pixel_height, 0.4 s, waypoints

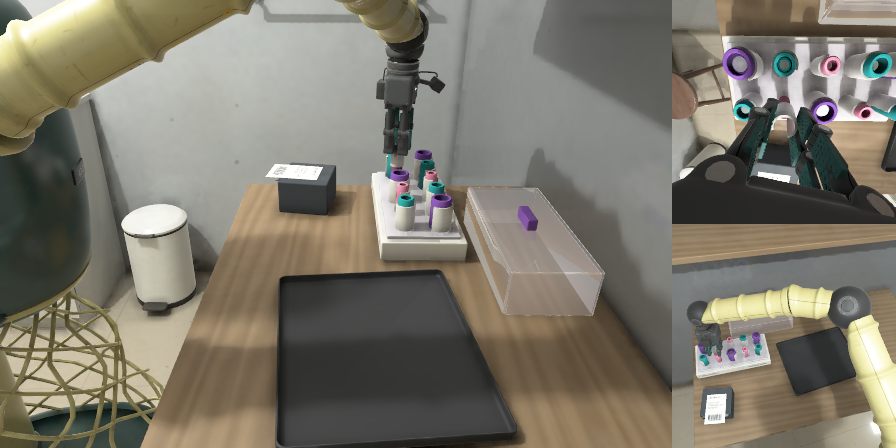R 132 371 1075, -1 100 0, -29 0 -96, 27. Base. Camera 526, 0 47 88, 100 0 0

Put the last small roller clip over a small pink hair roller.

R396160113500500500489 B500500500
